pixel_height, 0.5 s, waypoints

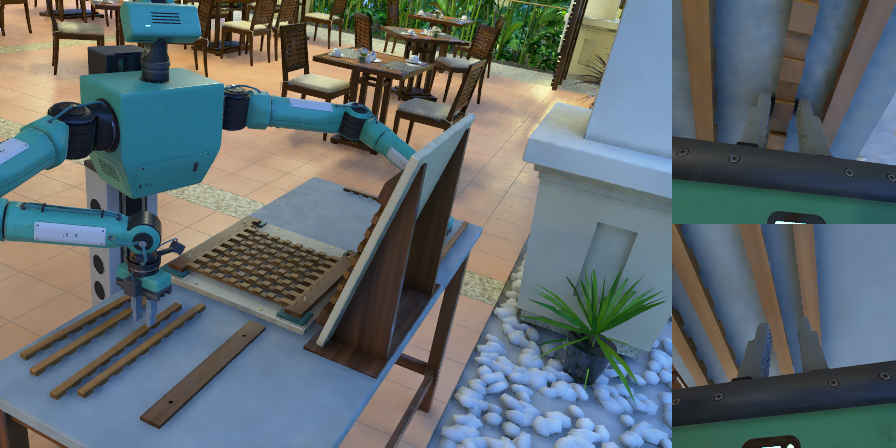R -321 808 1126, 0 100 0, 90 0 -43, 26. L 396 850 1696, -1 100 0, 90 0 -43, 26. Base. Camera 863, 5 43 90, 99 -13 0

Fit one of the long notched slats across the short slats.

R143316054 L426248014500500499483 B500500500
